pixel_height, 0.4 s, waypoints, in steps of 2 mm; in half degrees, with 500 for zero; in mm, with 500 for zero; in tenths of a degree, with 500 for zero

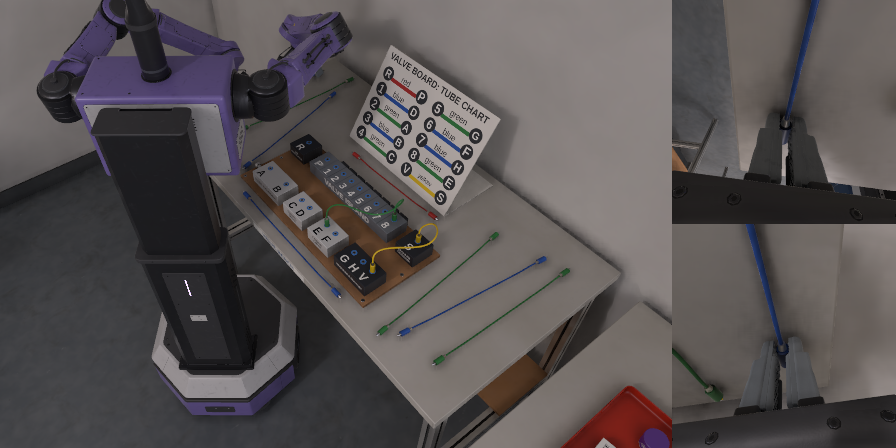R -85 1208 1736, 31 92 24, -61 0 79, 11. L -403 1208 1495, -31 92 -23, 59 0 -81, 11. Base. Camera 2045, -1 76 65, 100 2 0

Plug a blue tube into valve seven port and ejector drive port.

R312030496497516504489 L206073496505501493489 B500500500
